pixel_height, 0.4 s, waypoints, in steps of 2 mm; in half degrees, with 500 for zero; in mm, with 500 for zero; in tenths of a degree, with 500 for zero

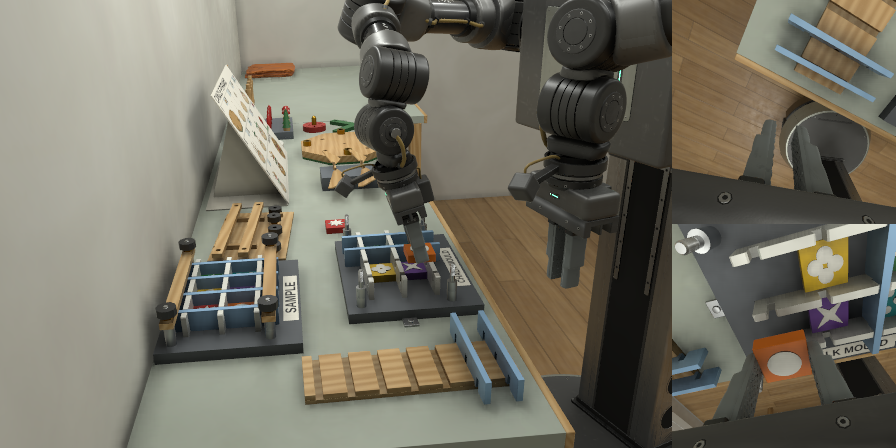R 115 449 955, 26 97 2, -7 0 100, 43. L 268 381 722, 0 100 0, -33 0 94, 17. Base. Camera 1304, -1 39 92, 100 4 0

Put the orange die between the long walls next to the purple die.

R417256420500500500490 L562272462
